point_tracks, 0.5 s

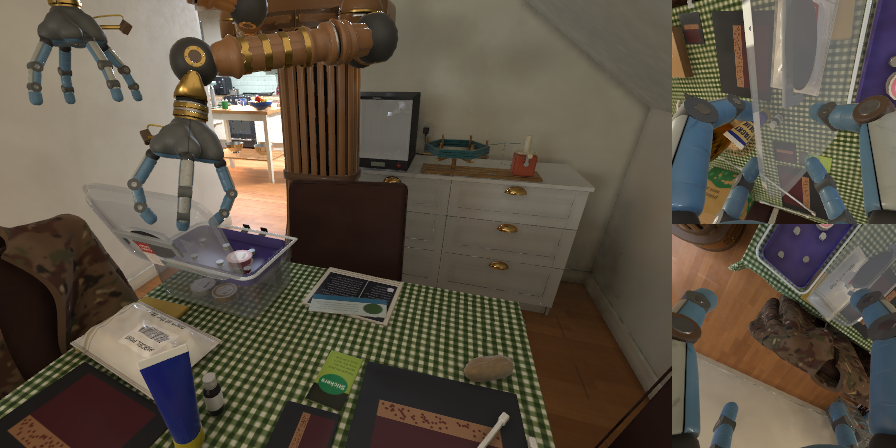R -585 -307 794, 4 93 36, -50 33 -80, 195, tips 0 -110 179, 109 0 179, 0 109 179, -109 0 179. L -290 -14 632, -12 99 11, -40 -15 91, 87, tips 0 53 178, 54 0 179, 0 -54 179, -54 0 178. Camera 572, -1 -91 -42
0: (74.3, 38.0, 0.751)
1: (134.9, 93.8, 0.880)
2: (35.9, 96.2, 0.708)
3: (0.000, -0.110, 0.179)
4: (0.109, 0.000, 0.179)
5: (0.000, 0.109, 0.179)
6: (-0.109, 0.000, 0.179)
10: (187.3, 152.2, 0.619)
11: (183.4, 212.4, 0.681)
12: (182.3, 219.9, 0.584)
13: (0.000, 0.053, 0.178)
14: (0.054, 0.000, 0.179)
15: (0.000, -0.054, 0.179)
16: (-0.054, 0.000, 0.178)

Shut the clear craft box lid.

0: (75.5, 37.3, 0.752)
1: (135.8, 93.2, 0.881)
2: (37.1, 95.2, 0.709)
10: (222.1, 133.8, 0.694)
11: (213.8, 190.0, 0.758)
12: (218.2, 191.9, 0.647)
13: (0.000, 0.063, 0.178)
14: (0.063, 0.000, 0.179)
15: (0.000, -0.064, 0.179)
16: (-0.063, 0.000, 0.178)
